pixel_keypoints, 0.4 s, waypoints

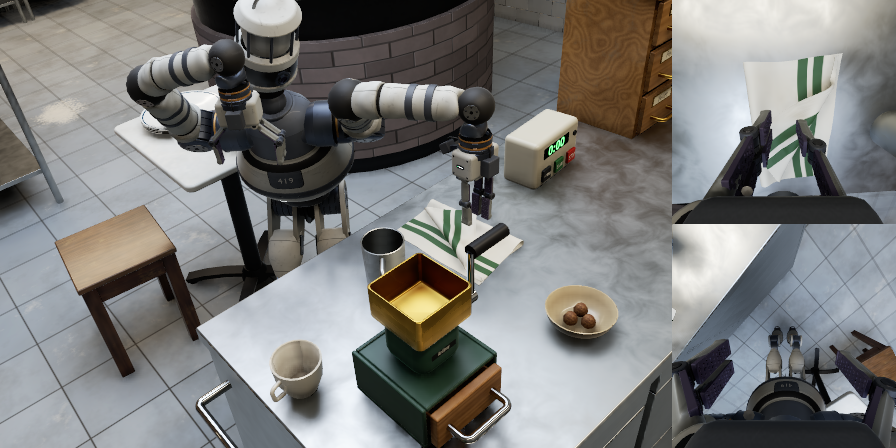R -179 -133 1343, 12 79 60, -99 3 16, 120. L 281 -24 1291, 10 84 54, -77 41 -49, 31. Camera 861, -12 -79 -60

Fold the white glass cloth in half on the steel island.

R403329500447403500384407500 L638386550629466555643454549
